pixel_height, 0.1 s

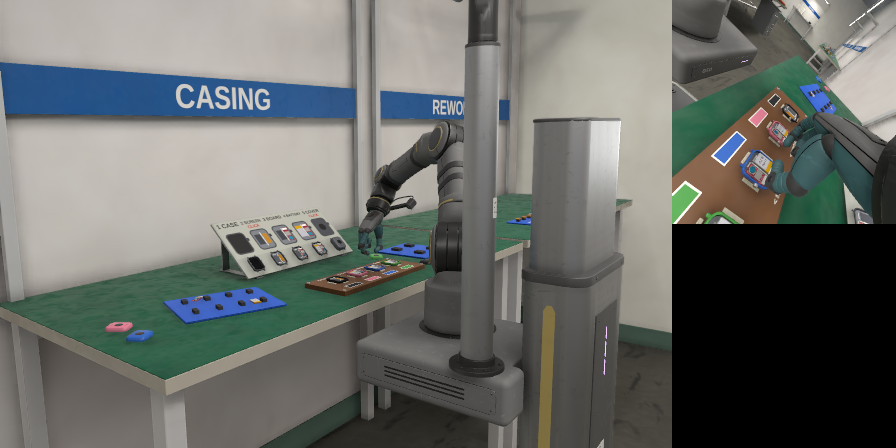R 86 311 1461, 4 100 -4, -67 0 -74, 12, tips 14 22 90, 14 57 92, 5 36 62. Base. Camera 364, 0 15 99, 100 2 0

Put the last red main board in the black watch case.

R371252058500500500501t499500500i500499500m500500499 B500500500
